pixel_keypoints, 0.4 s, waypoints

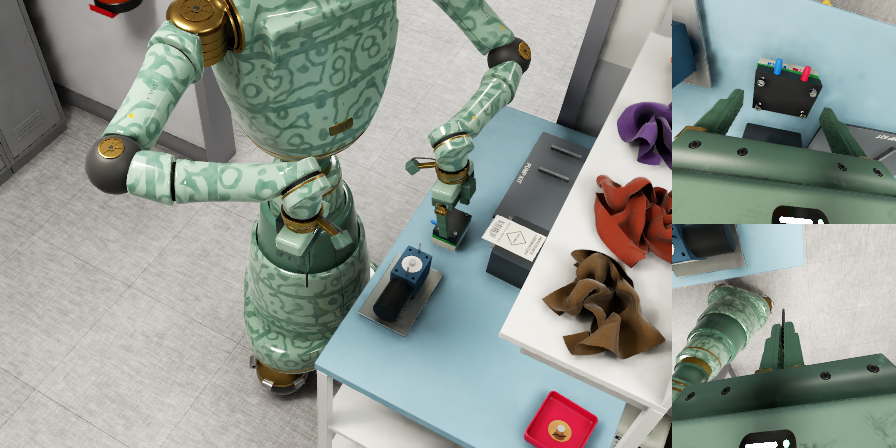R -56 69 1329, -1 64 77, -43 69 -58, 3. L 256 -19 1606, 15 68 71, 51 -67 54, 96. Base. Camera 1296, 1 -63 -77

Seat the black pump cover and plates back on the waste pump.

R466492500470551499466561501 L612450525625481523602535525 B500500500
